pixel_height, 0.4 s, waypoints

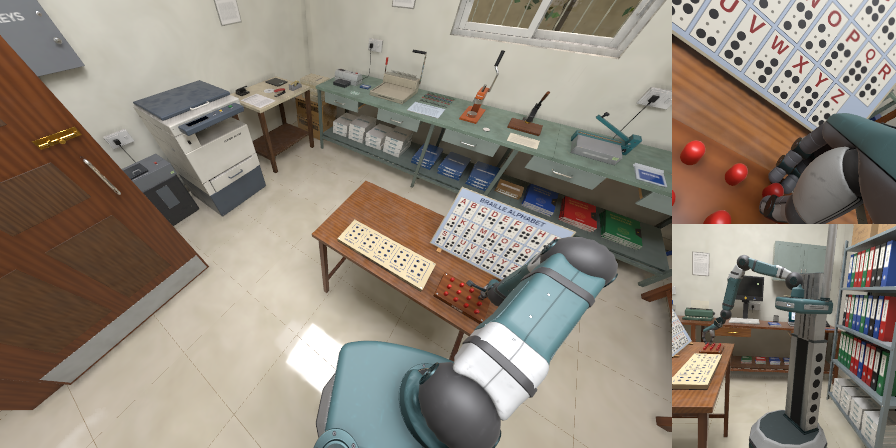R 617 918 363, 0 100 0, 78 0 63, 14, tips 15 32 124, 21 61 126, 4 61 126. Base. Camera 962, 0 78 63, 100 0 0

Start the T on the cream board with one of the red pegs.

R482294041500500500486t500504499i500496499m500494500 B500500500
